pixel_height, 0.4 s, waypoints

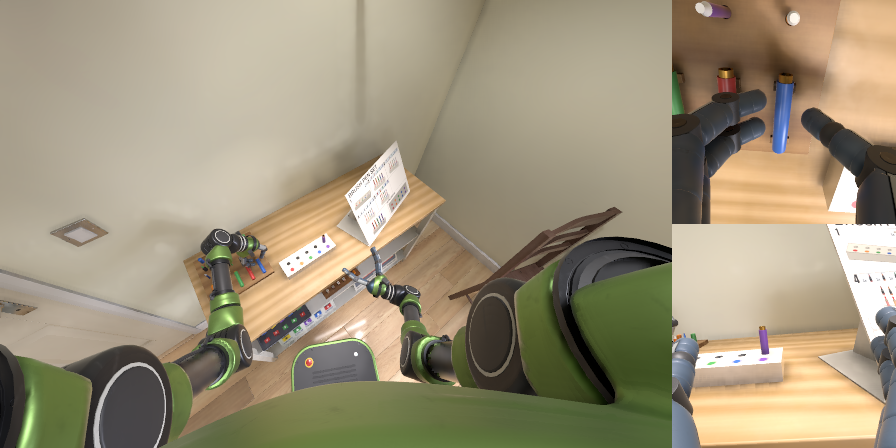R 97 832 361, -58 -26 77, 80 0 60, 126, tips 0 -75 146, 12 74 147, -12 74 147. L -337 879 390, 0 100 0, 81 0 59, 26, tips 0 22 146, 12 -21 147, -12 -21 146. Base. Camera 939, 0 84 54, 100 0 0

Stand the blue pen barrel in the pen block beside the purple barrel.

R359260107t500500500i500500500m500500500 L258261031499500499499i500500500m500500500 B500500500
